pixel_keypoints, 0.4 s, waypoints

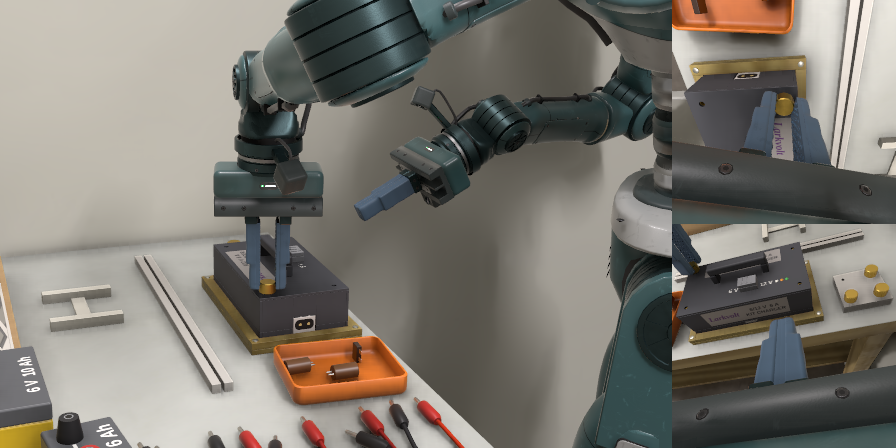R 38 -19 1232, -83 52 -18, -38 -30 87, 0. L -73 55 1053, -3 95 31, -100 0 -9, 16. Base. Camera 451, 3 -95 -30

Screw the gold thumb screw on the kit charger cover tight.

R607403500534480499525471502 L433414500422570511441582489
